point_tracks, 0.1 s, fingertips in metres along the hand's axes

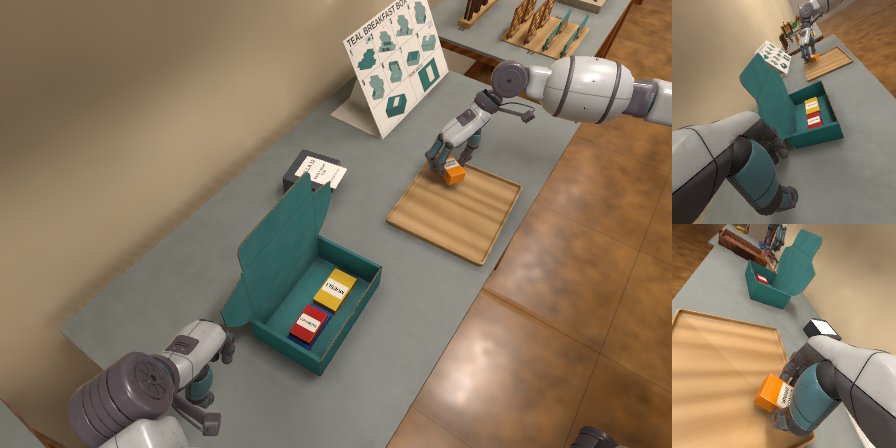R 305 -158 1248, -1 62 79, -93 28 -24, 42, tips 21 28 153, 30 89 154, 6 90 155. L -200 249 777, 0 62 79, -18 77 -61, 49, tips 21 -24 153, 30 -93 155, 6 -93 155. Base. Camera 942, 1 -62 -79
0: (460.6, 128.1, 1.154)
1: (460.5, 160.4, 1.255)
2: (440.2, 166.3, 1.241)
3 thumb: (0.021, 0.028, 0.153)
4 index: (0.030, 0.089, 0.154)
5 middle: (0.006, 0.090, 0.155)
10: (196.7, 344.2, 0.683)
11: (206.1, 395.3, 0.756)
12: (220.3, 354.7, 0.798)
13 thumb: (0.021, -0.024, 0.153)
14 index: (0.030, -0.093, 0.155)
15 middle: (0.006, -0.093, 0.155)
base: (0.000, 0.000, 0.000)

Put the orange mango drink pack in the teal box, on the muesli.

0: (460.4, 118.2, 1.109)
1: (458.0, 153.5, 1.208)
2: (441.7, 157.4, 1.198)
3 thumb: (0.021, 0.034, 0.152)
4 index: (0.030, 0.084, 0.153)
5 middle: (0.006, 0.088, 0.154)
10: (196.8, 344.8, 0.682)
11: (206.2, 395.9, 0.756)
12: (220.4, 355.0, 0.798)
14 index: (0.030, -0.094, 0.155)
